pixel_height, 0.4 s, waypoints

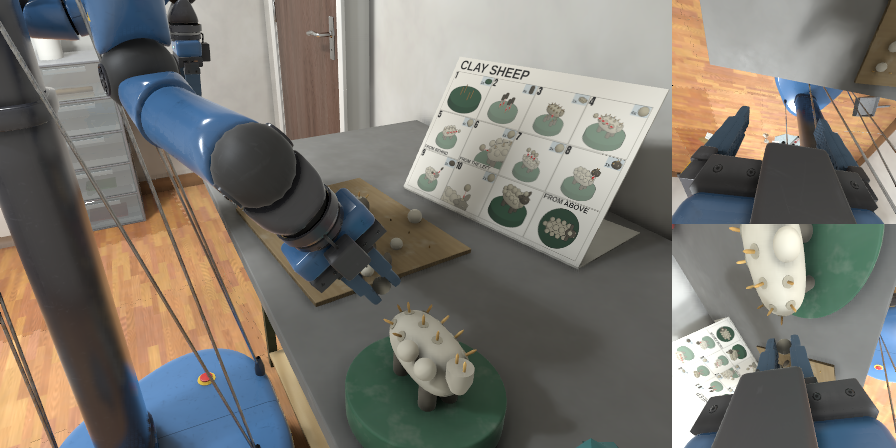R 38 335 484, 52 79 31, -74 60 -29, 20. L -326 253 1090, -7 100 -2, 39 0 -92, 94. Base. Camera 454, -2 47 88, 100 4 0

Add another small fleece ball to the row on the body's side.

R363311130501508471480 L190097201 B500500500
